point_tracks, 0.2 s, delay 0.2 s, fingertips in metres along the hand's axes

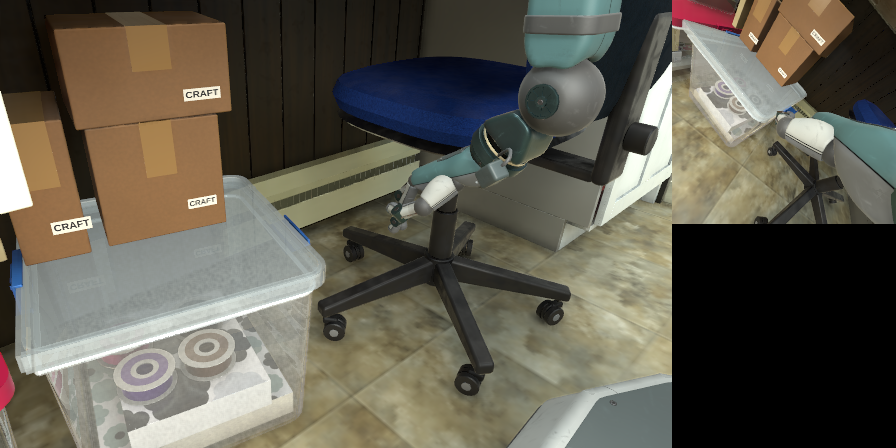R 122 21 645, -3 88 47, -66 -37 65, 5, tips 50 86 77, 21 106 124, 4 106 125. Camera 741, 3 -88 -48
0: (442.7, 150.8, 0.589)
1: (437.8, 243.7, 0.637)
2: (422.6, 236.0, 0.653)
3 thumb: (0.050, 0.086, 0.077)
4 index: (0.021, 0.106, 0.124)
5 middle: (0.004, 0.106, 0.125)

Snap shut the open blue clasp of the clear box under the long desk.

0: (438.8, 179.7, 0.606)
1: (434.5, 268.0, 0.654)
2: (419.5, 259.8, 0.671)
